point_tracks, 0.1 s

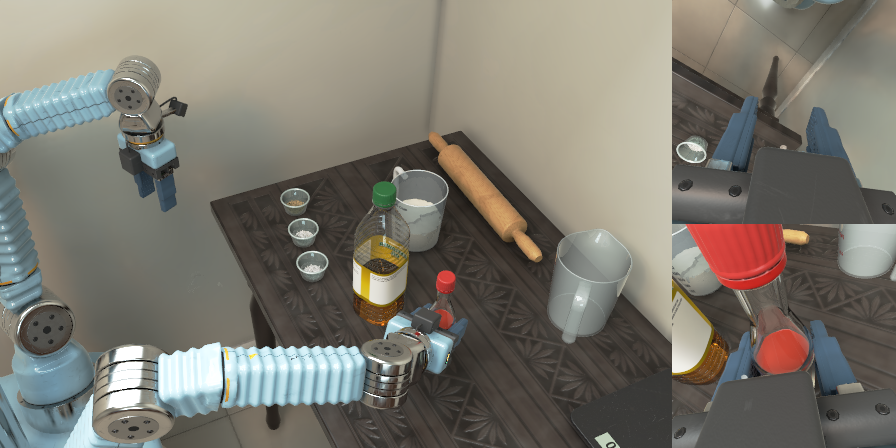R 168 152 1209, 47 -20 86, 85 35 -39, 48. L -311 -50 1347, 0 74 67, -76 -44 48, 48. Camera 1792, 0 -74 -67
0: (412.8, 346.2, 1.106)
1: (422.6, 311.7, 1.223)
2: (462.3, 329.0, 1.196)
10: (144.6, 138.5, 1.266)
11: (143.8, 186.4, 1.363)
12: (169.0, 202.6, 1.330)

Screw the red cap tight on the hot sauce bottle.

0: (436.5, 342.7, 1.124)
1: (451.7, 310.8, 1.237)
2: (485.3, 327.8, 1.211)
10: (144.5, 138.4, 1.266)
11: (143.7, 186.3, 1.363)
12: (168.8, 202.6, 1.330)
